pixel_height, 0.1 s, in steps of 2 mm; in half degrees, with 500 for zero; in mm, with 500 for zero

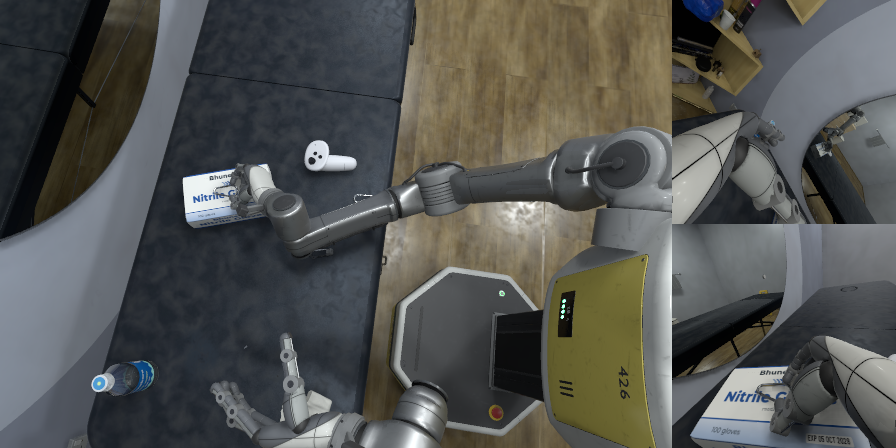R -259 952 347, -71 71 -1, -2 0 100, 13, tips 16 29 122, 18 70 124, 7 48 73, -11 45 65. L -120 613 -40, -52 19 83, 76 -34 56, 104, tips 9 10 133, 25 -112 135, 7 -113 135, -11 -113 131. Camera 1724, 0 96 26, 100 1 0

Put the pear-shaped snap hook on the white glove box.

R231189385500500500487t501504499i500497499m500500500r500500499 L252366555500500500500
